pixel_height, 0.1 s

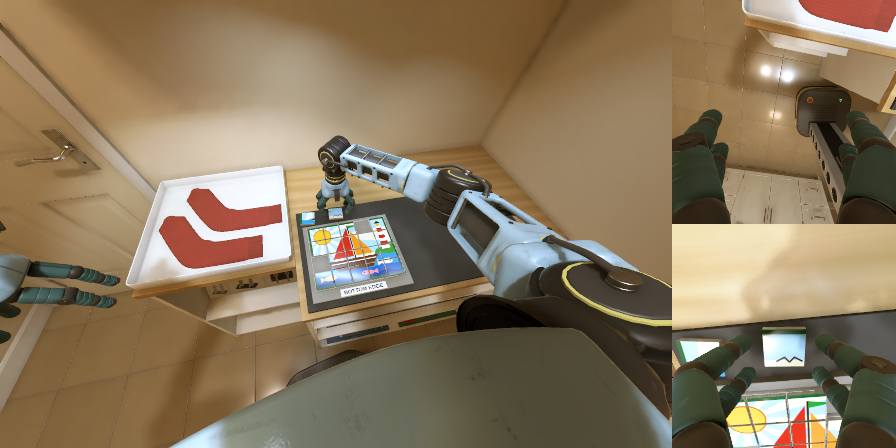R -1 585 481, 0 100 0, 99 0 12, 58, tips 19 -37 131, 19 37 131, -19 37 131, -19 -37 131. L -420 349 93, 0 100 0, 93 0 37, 112, tips 19 66 131, 19 -66 131, -19 -66 131, -19 66 131. Base. Camera 631, 0 82 58, 100 0 0

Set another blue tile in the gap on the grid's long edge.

R334208039500500500491t500505500i500495500m500495500r500505500 L056306282 B500500500
